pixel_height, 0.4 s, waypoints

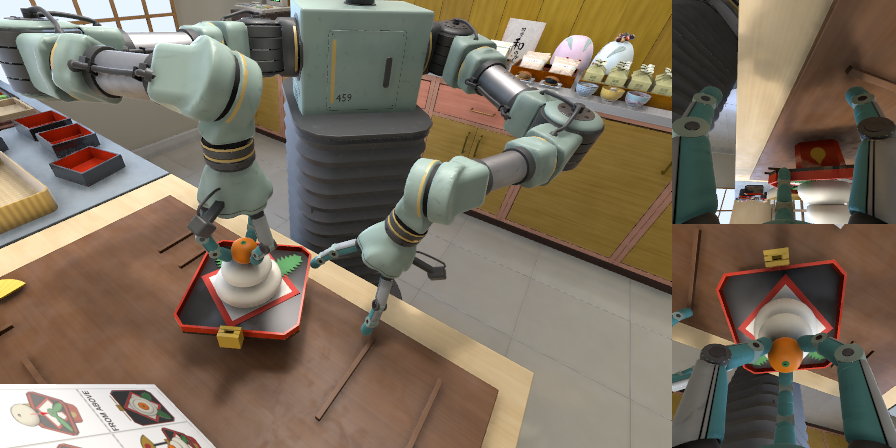R -119 351 363, 0 100 0, -77 0 64, 33, tips 0 -23 145, 22 12 145, -20 14 145. L 59 456 392, -36 93 10, 19 18 -96, 142, tips 0 82 147, 71 -41 147, -70 -40 147. Base. Camera 515, 3 63 78, 100 -5 0

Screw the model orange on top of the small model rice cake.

R244250159500622500486t498530482i462484474m539471466 L354283058t500500500m495498498 B500500499
